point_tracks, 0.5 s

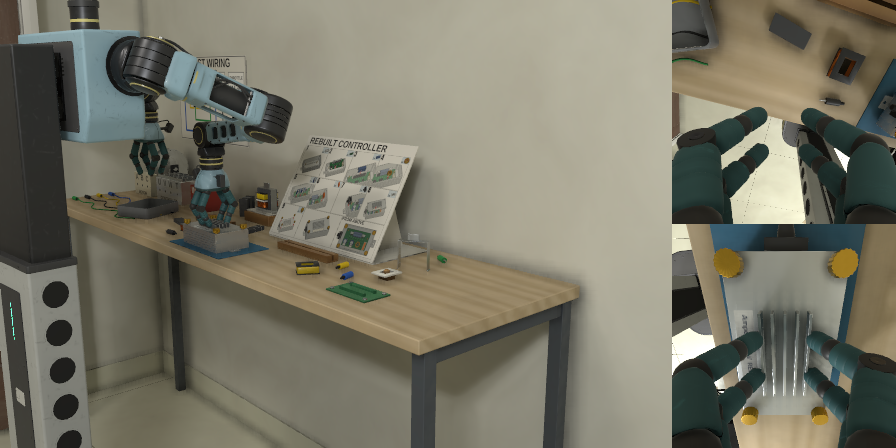R -315 -11 1929, 1 98 21, 77 -14 62, 35, tips 19 -25 130, 19 27 131, -19 26 131, -19 -25 131. L -525 -154 2113, 1 98 21, 82 12 -56, 27, tips 18 22 131, 19 -22 131, -19 -22 131, -19 22 131. Base. Camera 461, -1 -98 -21
0: (210.9, 172.9, 1.903)
1: (203.7, 220.4, 1.912)
2: (222.4, 217.4, 1.946)
3: (0.019, -0.025, 0.130)
4: (0.019, 0.027, 0.131)
5: (-0.019, 0.026, 0.131)
6: (-0.019, -0.025, 0.131)
10: (147.0, 126.0, 2.088)
11: (155.3, 169.3, 2.100)
12: (143.9, 168.0, 2.126)
13: (0.018, 0.022, 0.131)
14: (0.019, -0.022, 0.131)
15: (-0.019, -0.022, 0.131)
16: (-0.019, 0.022, 0.131)
base: (0.000, 0.000, 0.000)

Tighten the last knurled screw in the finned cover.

0: (210.2, 172.7, 1.902)
1: (201.7, 220.4, 1.908)
2: (222.8, 217.0, 1.947)
3: (0.019, -0.029, 0.130)
4: (0.019, 0.031, 0.131)
5: (-0.019, 0.031, 0.131)
6: (-0.019, -0.030, 0.131)
10: (146.9, 126.0, 2.088)
11: (155.2, 169.3, 2.100)
12: (143.9, 168.0, 2.126)
